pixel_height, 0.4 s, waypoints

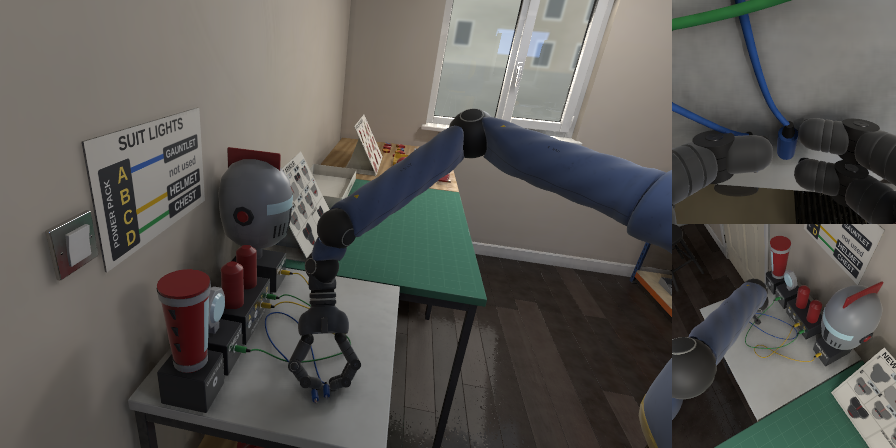R 29 696 670, 10 83 -54, 99 -7 8, 15, tips 0 -19 158, 15 19 159, -15 18 160. Base. Camera 707, 3 41 91, 100 -8 0

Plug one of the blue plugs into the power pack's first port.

R325389009500500500497t500502502i500497501m500496500 B500500500
